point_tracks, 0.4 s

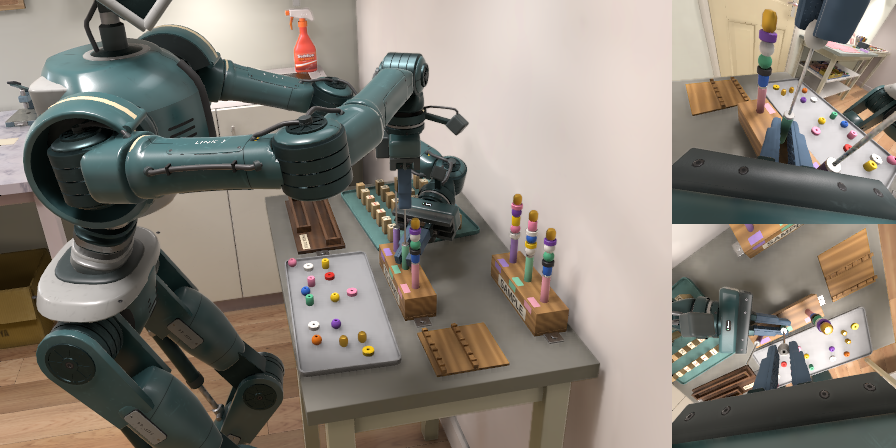R 114 -43 1132, 6 88 46, -7 47 -88, 16. L 121 57 1186, -45 71 -55, -87 -19 46, 11. Base. Camera 1478, -6 -88 -47
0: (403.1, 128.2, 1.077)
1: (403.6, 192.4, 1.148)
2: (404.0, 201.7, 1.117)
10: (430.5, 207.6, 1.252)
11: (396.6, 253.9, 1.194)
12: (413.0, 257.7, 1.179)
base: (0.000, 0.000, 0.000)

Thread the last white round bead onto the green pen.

0: (403.2, 152.7, 1.096)
1: (403.7, 215.0, 1.165)
2: (404.1, 223.6, 1.138)
10: (430.5, 207.5, 1.252)
11: (399.5, 254.5, 1.191)
12: (410.0, 257.0, 1.182)
